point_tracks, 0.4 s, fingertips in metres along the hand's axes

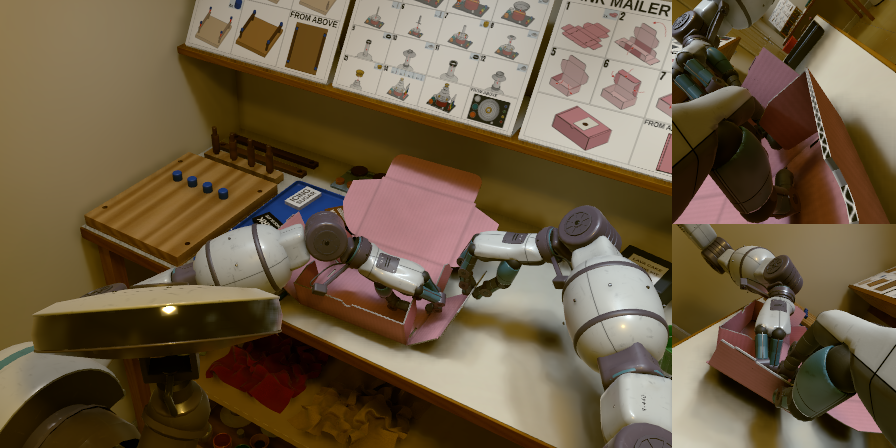R 262 121 1444, -28 68 68, -83 -53 19, 0, tips 22 47 152, 30 66 153, 6 65 155. L 170 170 1519, 44 61 66, -84 4 54, 17, tips 24 -32 133, 26 -84 135, 8 -54 92. Base. Camera 1852, 0 -82 -57
0: (499.8, 245.0, 1.362)
1: (477.2, 289.4, 1.442)
2: (468.2, 283.7, 1.446)
3 thumb: (0.022, 0.047, 0.152)
4 index: (0.030, 0.066, 0.153)
5 middle: (0.006, 0.065, 0.155)
10: (396.4, 274.0, 1.440)
11: (411.6, 307.7, 1.529)
12: (428.2, 308.1, 1.509)
13 thumb: (0.024, -0.032, 0.133)
14 index: (0.026, -0.084, 0.135)
15 middle: (0.008, -0.054, 0.092)
base: (0.000, 0.000, 0.000)

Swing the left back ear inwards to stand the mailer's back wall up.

0: (515.1, 250.0, 1.350)
1: (491.5, 294.5, 1.430)
2: (482.4, 288.7, 1.433)
3 thumb: (0.023, 0.062, 0.147)
4 index: (0.029, 0.058, 0.150)
5 middle: (0.006, 0.058, 0.152)
10: (398.8, 272.0, 1.436)
11: (411.3, 307.0, 1.525)
12: (428.5, 306.7, 1.507)
13 thumb: (0.024, -0.031, 0.133)
14 index: (0.025, -0.084, 0.135)
15 middle: (0.009, -0.054, 0.092)
